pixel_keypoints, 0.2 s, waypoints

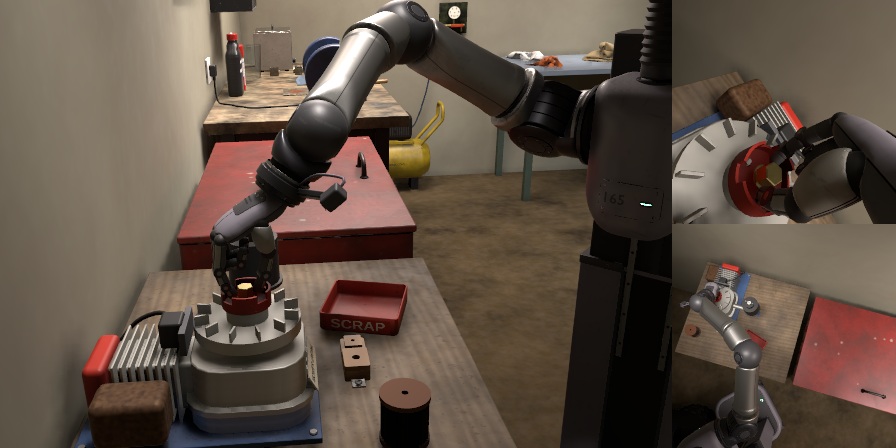R -108 73 784, 3 93 36, -97 11 -22, 11, tips 10 23 104, 17 55 105, 6 38 59, -8 35 51. Base. Camera 502, -3 -94 -35

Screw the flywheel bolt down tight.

R401447500419589499399592501t489506500i509495500m500500500r500500499 B500500500
